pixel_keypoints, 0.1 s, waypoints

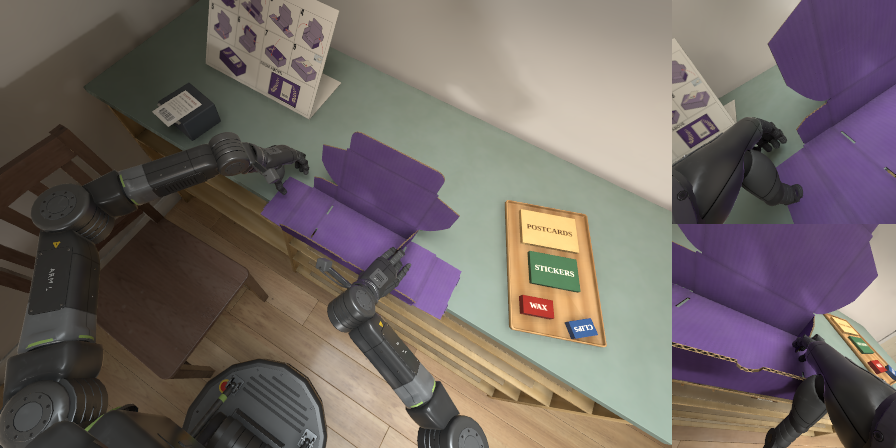R 91 128 826, -3 23 97, 74 -65 17, 96, tips 15 -37 106, 21 129 108, 4 132 107, -8 116 118, -30 124 85. L -113 -119 870, 18 49 85, -63 72 -28, 66, tips 15 -6 124, 21 -87 125, 4 -87 125, -12 -88 122, -28 -90 109. Base. Camera 1602, 5 -40 -91

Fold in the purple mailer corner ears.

R542567501519594501549551500t500500500i499501499m502498501r500490504l500500500 L444387501448447502467419500t500500500i500500501m500500500r500500500l500500500 B500500500
